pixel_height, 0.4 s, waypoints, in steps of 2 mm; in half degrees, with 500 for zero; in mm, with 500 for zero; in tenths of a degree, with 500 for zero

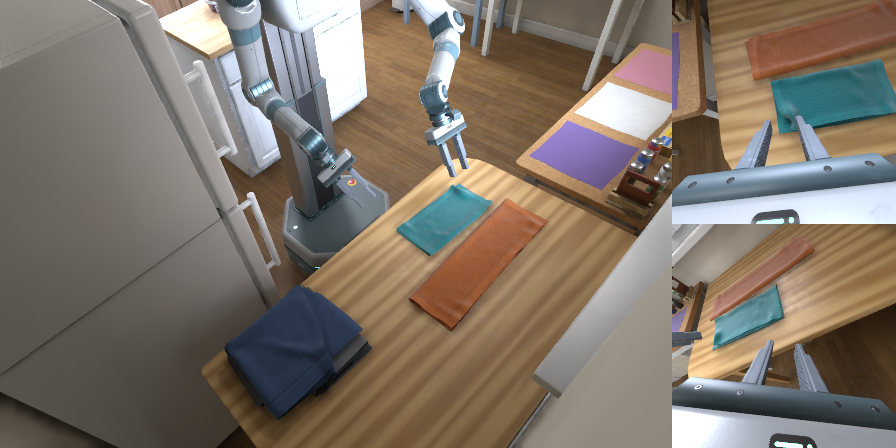R -27 1035 964, 62 66 -42, -78 53 -31, 39. L 281 1015 1044, 30 86 -41, -81 0 -59, 45. Base. Camera 1882, -9 76 64, 99 12 0

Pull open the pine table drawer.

R359206397513531458500 L458168433500500500500 B500500500
